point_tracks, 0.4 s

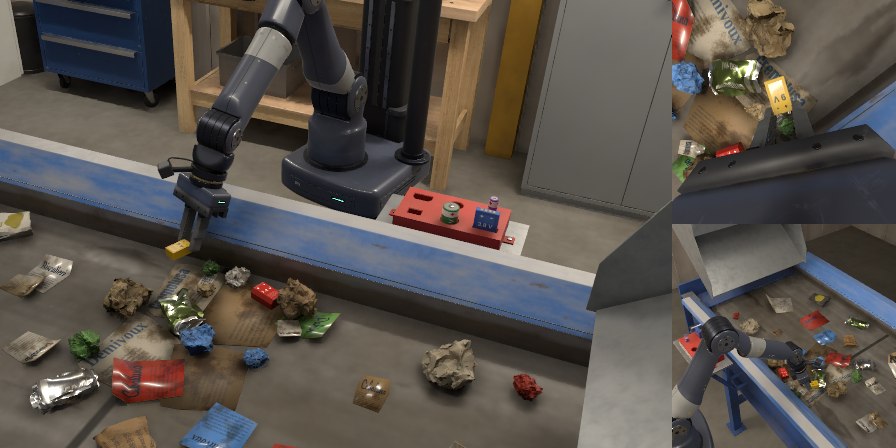R -282 33 1451, -30 91 29, -70 -42 58, 25. Camera 914, 5 -84 -54
0: (204.4, 182.6, 1.416)
1: (195.5, 245.1, 1.438)
2: (181.8, 235.0, 1.464)

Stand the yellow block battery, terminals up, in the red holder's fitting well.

0: (219.8, 168.3, 1.411)
1: (202.7, 228.5, 1.432)
2: (198.0, 224.3, 1.446)
